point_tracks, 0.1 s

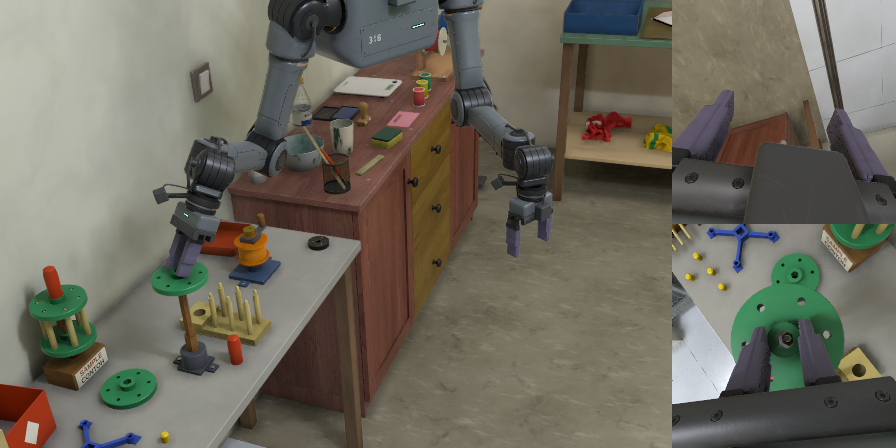R -313 86 1607, -36 93 13, -62 -34 70, 30. L 449 43 1880, 7 87 49, -79 35 -50, 94. Base. Camera 1092, -7 -87 -49
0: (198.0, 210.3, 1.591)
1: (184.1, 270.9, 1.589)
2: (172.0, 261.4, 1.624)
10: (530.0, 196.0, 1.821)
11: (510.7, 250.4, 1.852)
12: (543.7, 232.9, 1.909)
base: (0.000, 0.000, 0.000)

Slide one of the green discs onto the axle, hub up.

0: (197.8, 211.9, 1.592)
1: (180.5, 269.6, 1.601)
2: (175.5, 265.7, 1.615)
10: (529.9, 196.0, 1.821)
11: (510.6, 250.3, 1.852)
12: (543.6, 232.8, 1.908)
